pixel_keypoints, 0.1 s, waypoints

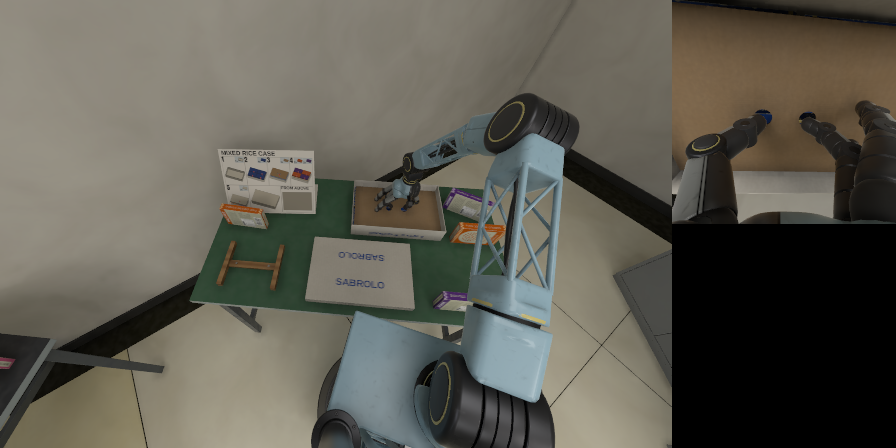R 292 -86 1192, -4 52 85, -100 -8 0, 47, tips 0 -36 176, 30 100 173, 0 34 178, -30 101 173. Base. Camera 1019, 0 -55 -84

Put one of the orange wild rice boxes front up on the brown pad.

R575451463577470472560471473t500499500i500478505m500501500r500478505 B500500500
